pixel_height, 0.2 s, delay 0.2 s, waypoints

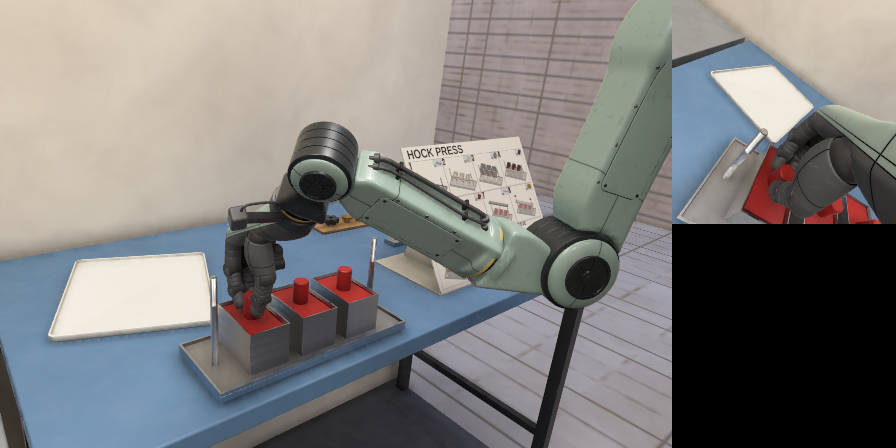R -98 348 638, -3 100 1, -57 -2 82, 13, tips 20 40 148, 30 71 149, 7 73 149, -14 52 67. Base. Camera 448, 2 33 94, 100 -6 0

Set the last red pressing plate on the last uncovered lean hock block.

R251300100500500500504t500498500i500503500m500501500r500499500 B499500500
